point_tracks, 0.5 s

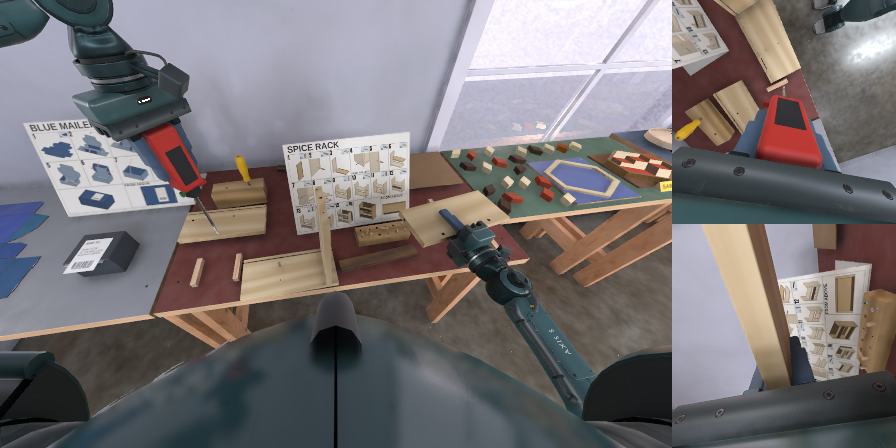R 281 -18 588, -34 -71 62, -1 66 75, 16. L -272 -100 381, 0 67 74, -49 65 -58, 42. Base. Head 0 49. Camera 1403, 0 -66 -75
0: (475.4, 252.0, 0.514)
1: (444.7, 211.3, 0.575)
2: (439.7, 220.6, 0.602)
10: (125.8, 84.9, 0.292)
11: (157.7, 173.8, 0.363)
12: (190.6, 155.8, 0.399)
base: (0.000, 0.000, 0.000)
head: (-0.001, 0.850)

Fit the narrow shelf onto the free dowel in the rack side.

0: (475.3, 251.8, 0.514)
1: (443.5, 213.2, 0.580)
2: (440.7, 218.4, 0.595)
10: (125.3, 84.3, 0.292)
11: (160.3, 171.8, 0.366)
12: (187.9, 156.7, 0.396)
base: (-0.019, 0.081, -0.051)
head: (-0.001, 0.849)
